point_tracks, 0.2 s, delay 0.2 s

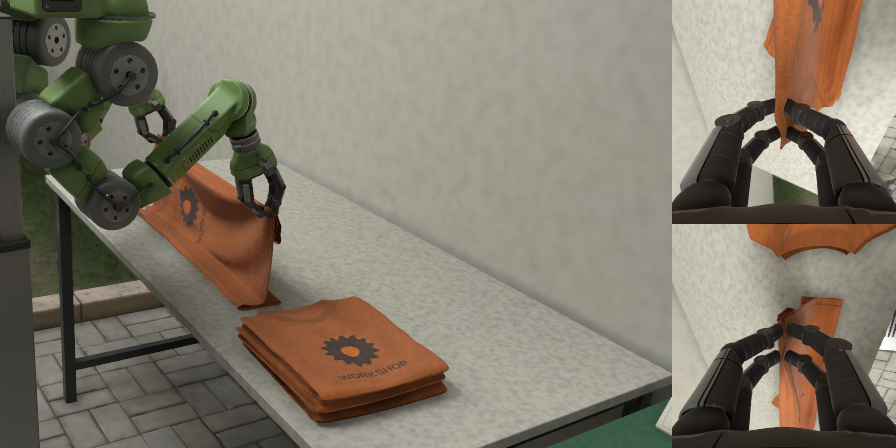R -145 -33 1699, 23 83 51, -80 46 -38, 0, tips 18 -6 147, 18 10 147, -18 7 147, -18 -10 148. L -466 -227 2158, 27 80 53, -79 50 -35, 1, tips 19 5 147, 18 -12 148, -18 -9 148, -18 9 147. Base. Camera 775, 8 -94 -34
0: (250.3, 157.9, 1.638)
1: (270.2, 205.2, 1.703)
2: (262.2, 209.5, 1.695)
3: (0.018, -0.006, 0.147)
4: (0.018, 0.010, 0.147)
5: (-0.018, 0.007, 0.147)
6: (-0.018, -0.010, 0.148)
10: (143.6, 99.0, 2.094)
11: (157.9, 140.4, 2.154)
12: (164.6, 136.8, 2.162)
13: (0.019, 0.005, 0.147)
14: (0.018, -0.012, 0.148)
15: (-0.018, -0.009, 0.148)
16: (-0.018, 0.009, 0.147)
base: (0.000, 0.000, 0.000)

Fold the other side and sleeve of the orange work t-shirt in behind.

0: (250.7, 158.3, 1.638)
1: (270.7, 205.5, 1.703)
2: (262.8, 209.8, 1.696)
3: (0.018, 0.022, 0.130)
4: (0.018, -0.027, 0.123)
5: (-0.018, -0.030, 0.121)
6: (-0.018, 0.029, 0.122)
10: (144.0, 99.0, 2.095)
11: (158.6, 140.2, 2.155)
12: (165.1, 136.8, 2.162)
13: (0.019, -0.022, 0.129)
14: (0.018, 0.028, 0.122)
15: (-0.018, 0.031, 0.120)
16: (-0.018, -0.029, 0.121)
